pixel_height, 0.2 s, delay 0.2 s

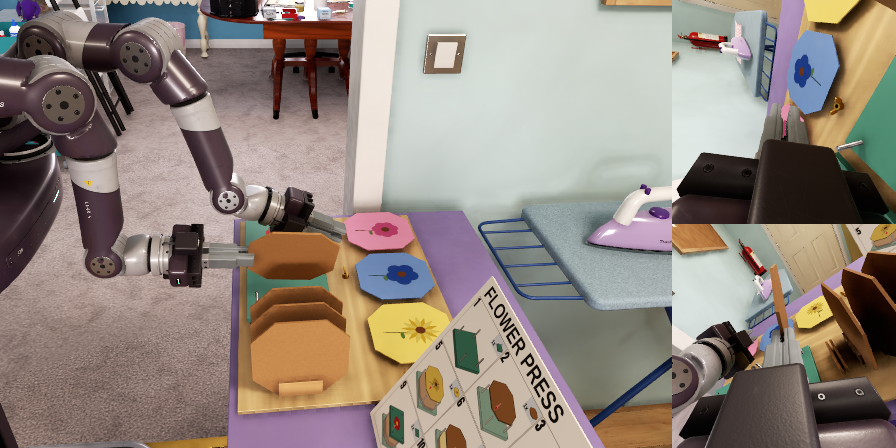R -128 574 786, 99 7 12, 8 39 -92, 3. L 25 618 936, 90 42 12, -41 91 -5, 9. Base. Camera 739, 2 54 84, 100 -4 0

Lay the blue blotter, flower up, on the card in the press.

R246256165500500500497 L346257076497501528508 B500500500
